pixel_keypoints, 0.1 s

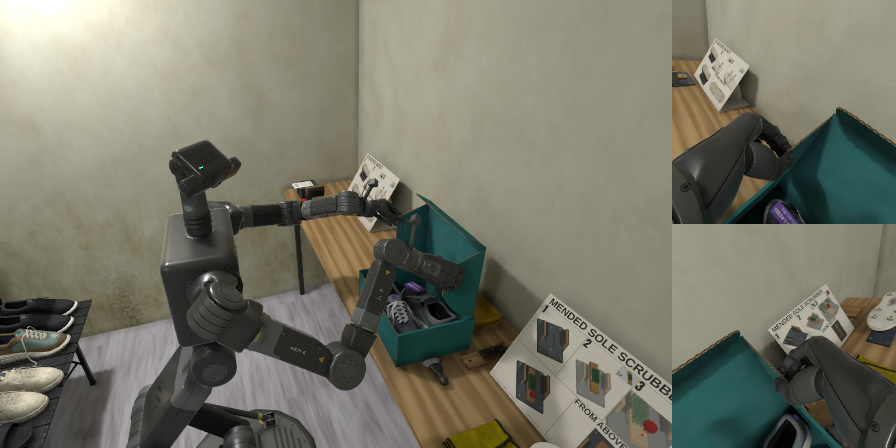R 333 131 1088, 58 21 79, 72 32 -62, 0, tips 17 40 123, 20 57 125, 4 54 125, -13 56 121, -27 56 109. L 223 -18 1363, 82 55 15, -16 47 -87, 0, tips 17 -41 123, 20 -56 125, 4 -56 125, -12 -51 121, -27 -53 109. Base. Camera 1762, -2 -88 -48

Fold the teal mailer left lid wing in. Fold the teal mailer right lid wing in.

R594561514610567509613569513t499511496i500488496m500499499r500500500l500500500 L534469492561499495561495495t500487495i500510497m500503498r500500500l500500500 B500500500
